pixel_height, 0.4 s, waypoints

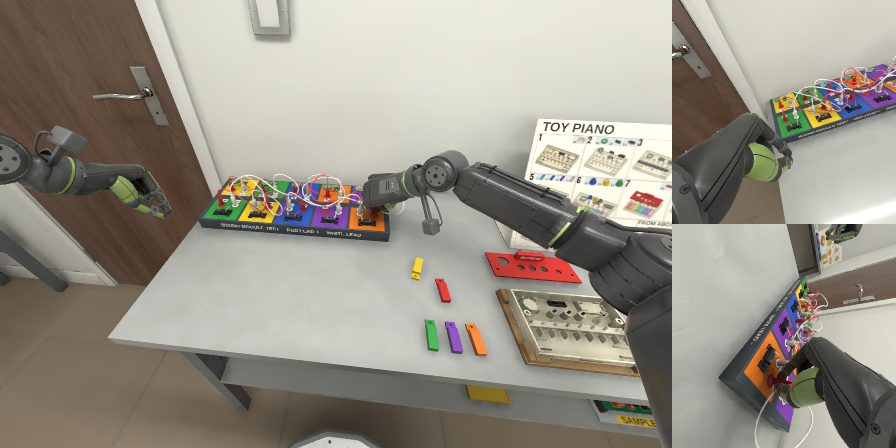R 102 409 511, 3 84 55, -100 -1 7, 0, tips 13 36 124, 16 55 126, 6 45 63, -10 43 56, -22 42 51. L -351 324 399, 39 92 0, -3 1 -100, 0, tips 14 -42 123, 17 -53 126, 7 -44 68, -10 -41 60, -22 -40 55. Base. Head 6 42. Camera 467, 0 67 74, 100 0 0

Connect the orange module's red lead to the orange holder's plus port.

R375210051499473499501t506531486i506469484m500500500r500499500l500500500 L162210143t500497499i501504499m500500499l500500500 B500500500
